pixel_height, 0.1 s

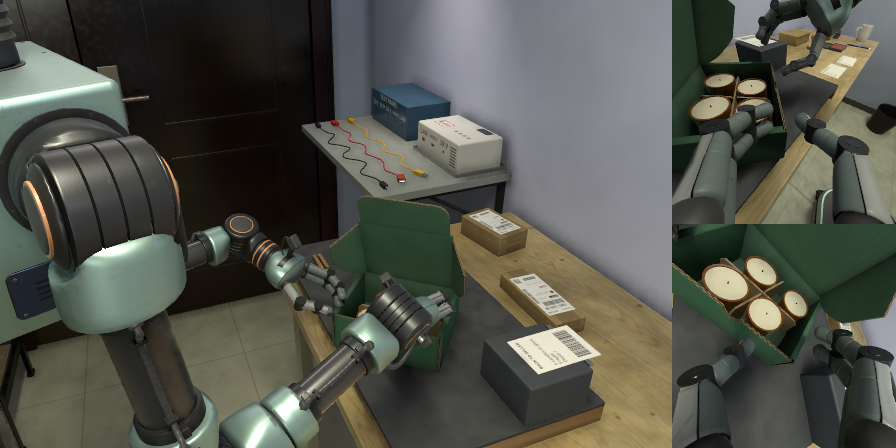R 130 611 776, 25 62 74, 82 -54 17, 65, tips 0 -42 145, 12 41 146, -12 41 147. L -27 624 856, 78 35 -51, -55 0 -84, 24, tips 0 21 146, 12 -20 147, -12 -20 147. Base. Camera 772, -1 47 88, 100 3 0

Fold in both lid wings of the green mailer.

R424318164510517517501t500500500i500500500m500500500 L330303144500500501501t500500500i500500500m500498501 B500500500
